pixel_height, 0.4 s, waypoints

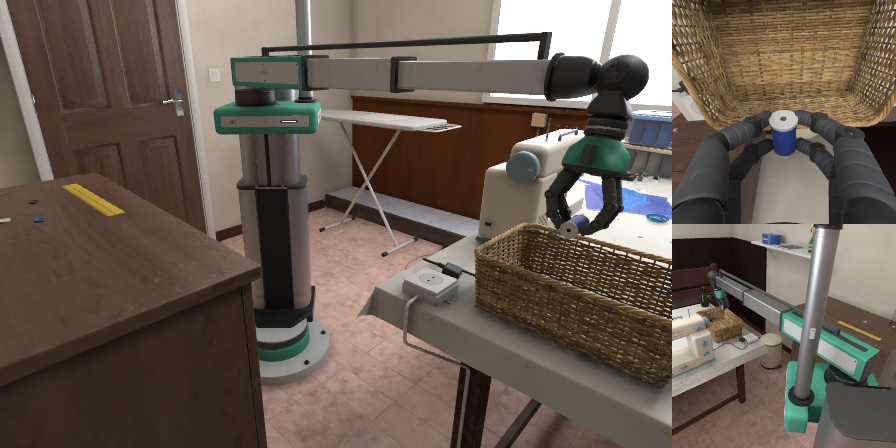R 415 271 671, -19 97 -17, 65 0 -76, 21, tips 18 -19 146, 18 18 146, -18 20 146, -18 -20 146. Camera 481, 0 37 93, 100 1 0

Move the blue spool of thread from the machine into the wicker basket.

R565270119500500500485t500511496i500484494m500483494r500517493
